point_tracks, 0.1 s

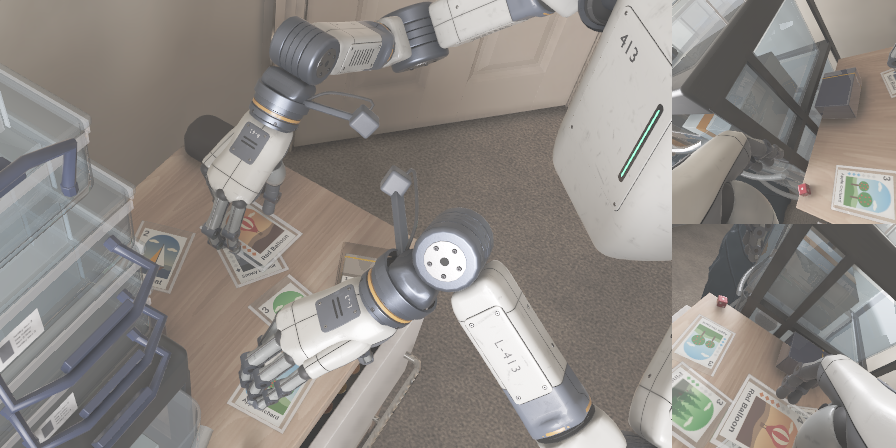R -105 0 977, -10 62 78, -61 58 -54, 57, tips 14 10 125, 23 81 125, 7 84 125, -10 43 56, -22 41 51. L -27 141 818, -11 62 78, 97 -10 22, 96, tips 15 12 123, 21 -106 124, 4 -106 125, -13 -107 122, -28 -104 102. Camera 880, 11 -62 -78
0: (249.6, 154.8, 0.884)
1: (269.3, 204.5, 0.998)
2: (226.4, 242.0, 0.957)
3: (0.014, 0.010, 0.125)
4: (0.023, 0.081, 0.125)
5: (0.007, 0.084, 0.125)
6: (-0.010, 0.043, 0.056)
7: (-0.022, 0.041, 0.051)
10: (319.5, 297.2, 0.725)
11: (363.6, 354.3, 0.831)
12: (251.2, 370.6, 0.806)
13: (0.015, 0.012, 0.123)
14: (0.021, -0.106, 0.124)
15: (0.004, -0.106, 0.125)
16: (-0.013, -0.107, 0.122)
17: (-0.028, -0.104, 0.102)

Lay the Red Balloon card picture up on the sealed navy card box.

0: (206.4, 174.9, 0.855)
1: (229.6, 230.2, 0.964)
2: (186.4, 256.7, 0.933)
3: (0.016, 0.029, 0.123)
4: (0.023, 0.074, 0.125)
5: (0.007, 0.074, 0.124)
6: (-0.011, 0.043, 0.056)
10: (319.5, 297.5, 0.725)
11: (363.6, 354.4, 0.831)
12: (251.2, 370.8, 0.806)
